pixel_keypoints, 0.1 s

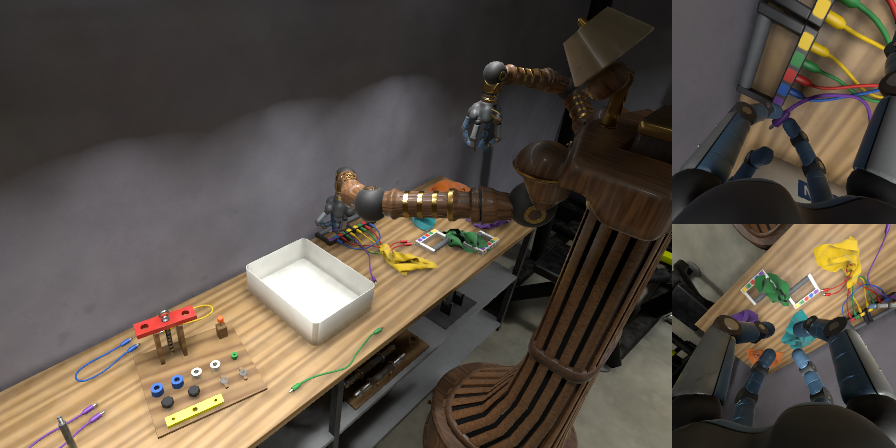R 563 -313 1800, -6 84 55, -79 -37 49, 44, tips 0 -32 178, 31 0 179, 0 31 178, -32 0 179. L 0 21 1959, -13 74 66, 91 -17 37, 163, tips 0 148 155, 17 1 179, 0 -34 132, -11 0 176. Base. Camera 1170, 5 -84 -54

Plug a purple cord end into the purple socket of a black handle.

R646338500648386499631377502t500500500i500500500m500500500r500500500 L502482510517505514478519508t500500500i489499494m500500500r513501492 B500500500
